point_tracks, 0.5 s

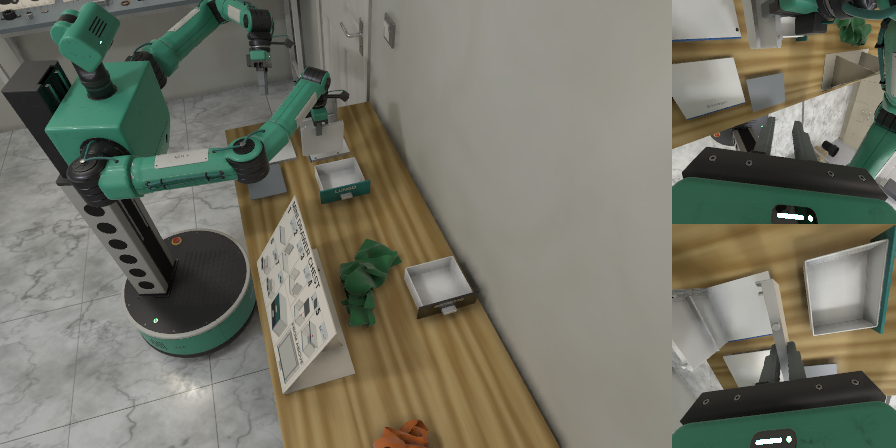R -62 -324 1530, 0 55 84, 24 81 -53, 11. L -234 -431 1445, 4 95 30, -3 30 -95, 26. Base. Camera 1148, -4 -63 -78
0: (315.8, 101.9, 1.430)
1: (316.1, 125.8, 1.538)
2: (318.1, 132.2, 1.521)
10: (259.7, 50.8, 1.408)
11: (261.7, 90.5, 1.423)
12: (264.2, 90.2, 1.467)
base: (0.000, 0.000, 0.000)

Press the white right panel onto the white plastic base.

0: (321.3, 94.9, 1.477)
1: (322.3, 122.3, 1.576)
2: (323.8, 125.7, 1.564)
10: (255.9, 41.6, 1.420)
11: (258.3, 81.4, 1.441)
12: (260.8, 80.6, 1.484)
